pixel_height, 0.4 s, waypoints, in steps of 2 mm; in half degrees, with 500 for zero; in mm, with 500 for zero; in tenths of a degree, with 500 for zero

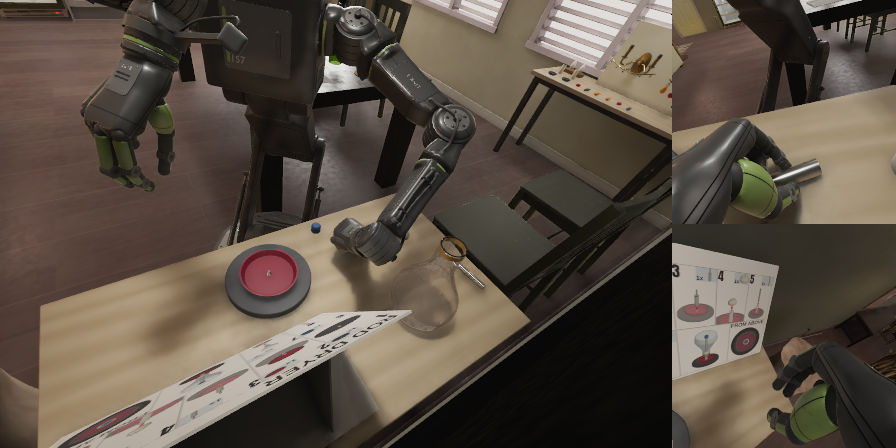R -212 288 345, -1 100 1, -42 0 -91, 19, tips 15 30 124, 24 64 125, 6 64 125, -10 40 66, -21 39 59. L 137 603 524, 31 91 28, 67 1 -75, 5, tips 15 -32 123, 16 -60 125, 7 -45 63, -10 -42 56, -22 -41 51. Base. Camera 1379, 10 71 70, 99 -13 0

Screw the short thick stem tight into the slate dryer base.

R152172545500500500501t500500500i500500500m500499500r500500500l501500500 L357242390500500500495t503475489i504526488m500500500r500499500l501501500 B500500500
